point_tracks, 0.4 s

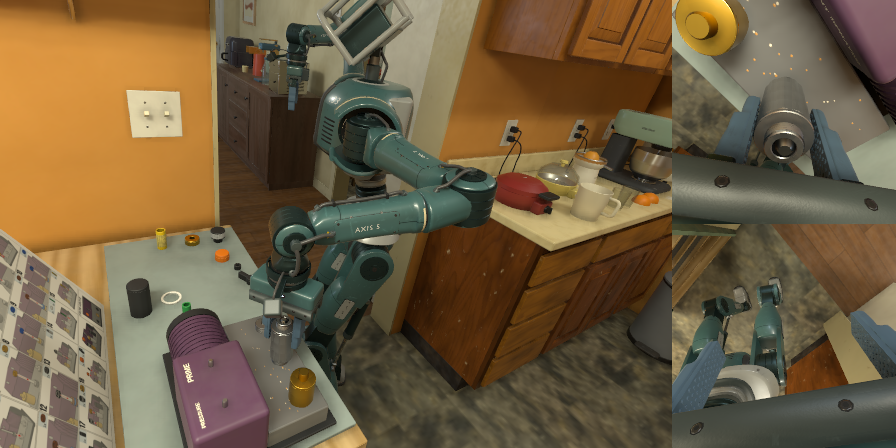R -146 -413 1265, -13 87 47, -2 -48 88, 110. L -92 193 646, -13 87 47, -93 -28 26, 42. Base. Camera 604, 13 -87 -47
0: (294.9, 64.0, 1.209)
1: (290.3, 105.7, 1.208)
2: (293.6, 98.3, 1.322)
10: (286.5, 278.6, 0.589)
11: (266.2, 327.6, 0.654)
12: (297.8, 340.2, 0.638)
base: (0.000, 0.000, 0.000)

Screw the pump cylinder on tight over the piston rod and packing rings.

0: (294.9, 64.0, 1.209)
1: (290.2, 105.7, 1.209)
2: (293.5, 98.3, 1.323)
10: (286.3, 281.5, 0.592)
11: (268.7, 331.1, 0.655)
12: (294.8, 341.6, 0.642)
